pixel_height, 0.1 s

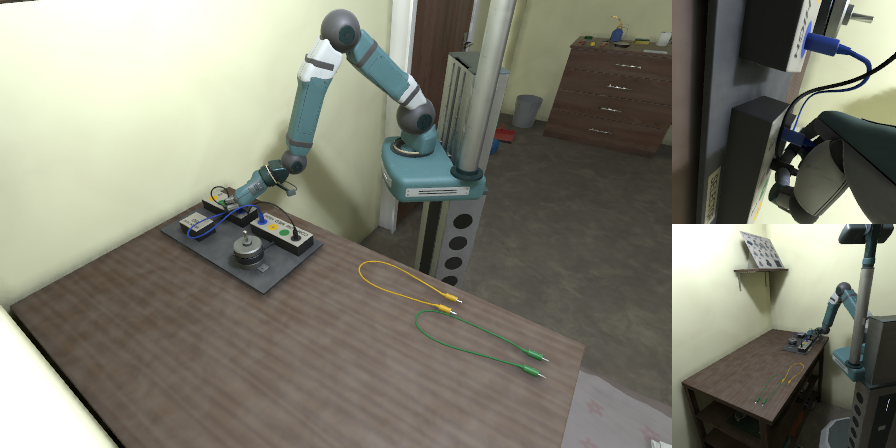R -334 605 926, -81 49 32, -37 -2 -93, 0, tips 16 36 106, 18 57 109, 7 45 62. Base. Camera 667, -1 60 80, 100 2 0

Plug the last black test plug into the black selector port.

R227203058501500499499t504522485i505477484m500499500 B500500500
